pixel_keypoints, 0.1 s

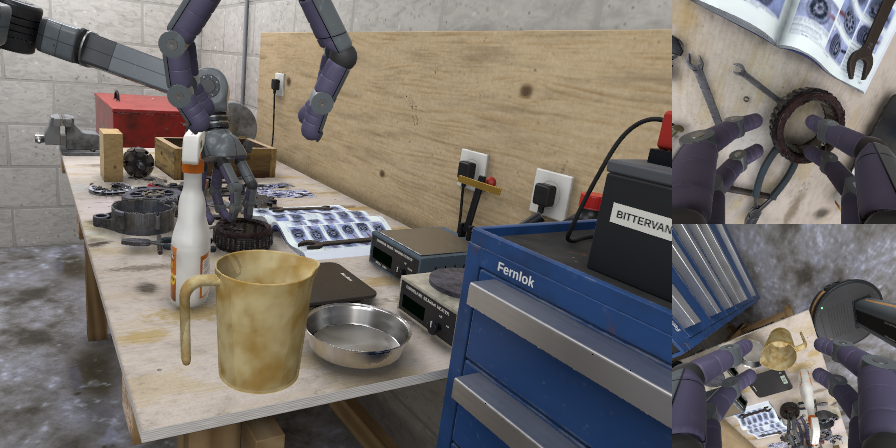R -71 -101 511, -11 90 43, -99 -5 -13, 77, tips 22 -49 176, 22 48 176, -22 48 176, -22 -48 176. L -229 -21 1224, 13 99 8, 75 -4 -66, 54, tips 22 36 176, 22 -37 176, -22 -37 176, -22 37 176. Camera 1127, 9 -96 -27

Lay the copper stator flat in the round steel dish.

R427125500476336501362323499t500500500i500500500m500500500r500500500 L384409503401491506383493500t500494500i500506500m500506500r500494500
